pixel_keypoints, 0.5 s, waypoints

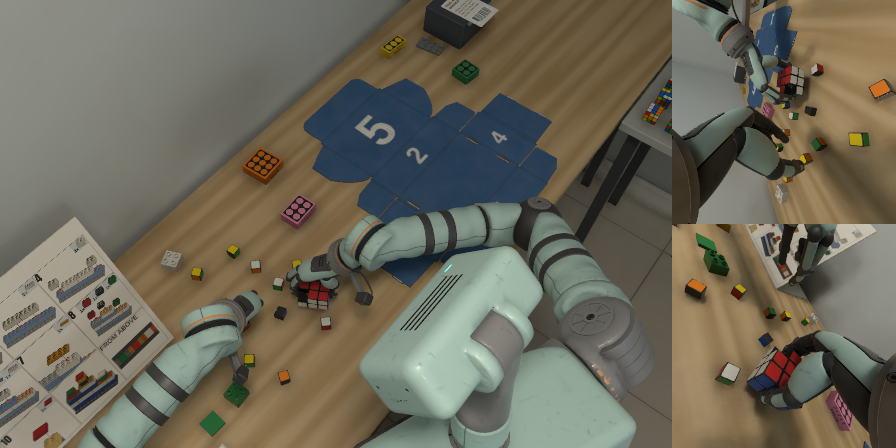R -38 124 1276, 1 54 84, -99 -13 9, 50, tips 12 9 105, 20 71 105, 5 71 105. L -169 160 1185, -35 32 88, -62 63 -47, 18, tips 13 -18 105, 13 -61 105, 5 -37 62. Base. Camera 1185, -1 -54 -84

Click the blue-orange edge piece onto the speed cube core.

R475535474493589476463582475t504543485i499476496m500478494 L418615500392651499409625501t500500500i500500500m500500500 B500500500
